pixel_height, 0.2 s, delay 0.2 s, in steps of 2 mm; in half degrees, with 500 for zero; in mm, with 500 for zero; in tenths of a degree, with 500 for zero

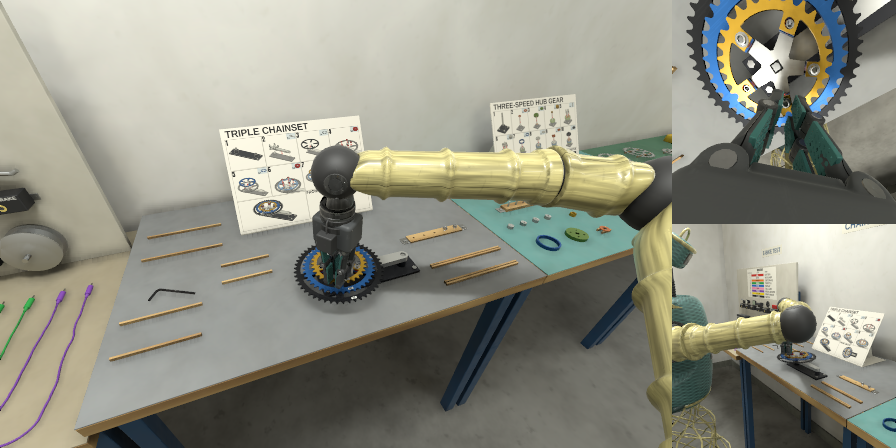R 3 445 436, 0 100 0, 86 0 -51, 14. Base. Camera 1384, 0 59 81, 100 0 0

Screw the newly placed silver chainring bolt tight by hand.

R341272469500406499500
